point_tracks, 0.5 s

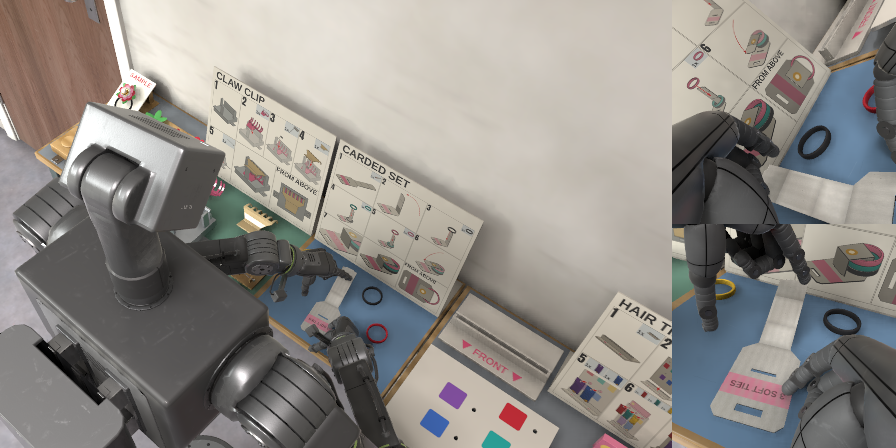R -27 232 1405, -56 30 77, 55 -56 62, 38, tips 13 4 104, 13 74 105, 5 36 63, -8 34 56, -18 33 50. L -19 130 1442, 18 54 82, -95 33 -1, 61, tips 12 11 103, 13 -89 104, 5 -36 62, -8 -34 56, -18 -32 50. Base. Camera 1275, 7 -60 -79
0: (355.6, 324.6, 1.312)
1: (313.8, 344.9, 1.387)
2: (329.8, 326.2, 1.423)
3: (0.013, 0.004, 0.104)
4: (0.013, 0.074, 0.105)
5: (0.005, 0.036, 0.063)
6: (-0.008, 0.034, 0.056)
7: (-0.018, 0.033, 0.050)
10: (314.8, 255.6, 1.343)
11: (308.1, 290.4, 1.441)
12: (344.2, 277.9, 1.442)
13: (0.012, 0.011, 0.103)
14: (0.013, -0.089, 0.104)
15: (0.005, -0.036, 0.062)
16: (-0.008, -0.034, 0.056)
17: (-0.018, -0.032, 0.050)
base: (0.000, 0.000, 0.000)

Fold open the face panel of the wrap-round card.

0: (355.5, 325.3, 1.315)
1: (313.5, 346.1, 1.389)
2: (329.6, 327.3, 1.426)
4: (0.011, 0.075, 0.105)
5: (0.005, 0.037, 0.063)
10: (304.4, 243.8, 1.353)
11: (305.8, 293.3, 1.422)
12: (336.4, 271.1, 1.444)
15: (0.005, -0.037, 0.061)
17: (-0.017, -0.032, 0.050)
